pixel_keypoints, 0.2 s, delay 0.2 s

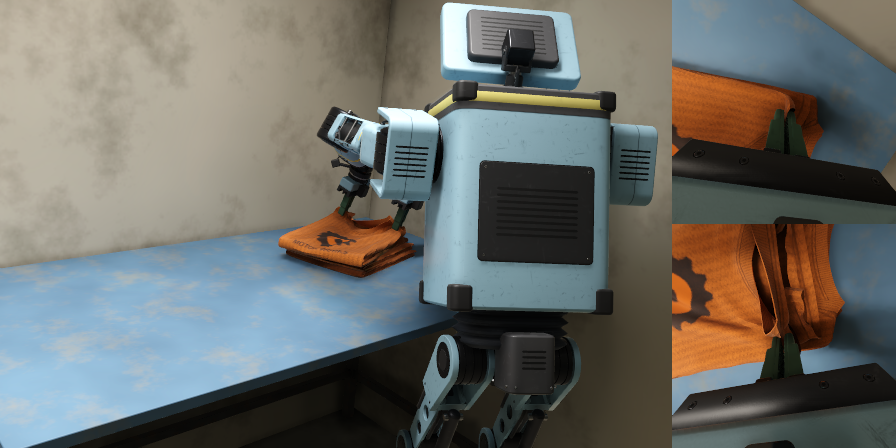R 184 5 2035, -32 87 38, 53 -17 83, 4. L 23 -41 2146, -36 83 42, 54 -18 82, 3. Base. Camera 1437, 8 -96 -27

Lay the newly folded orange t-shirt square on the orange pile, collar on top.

R575448504560501508562500504 L522431505511477508506480505 B500500500
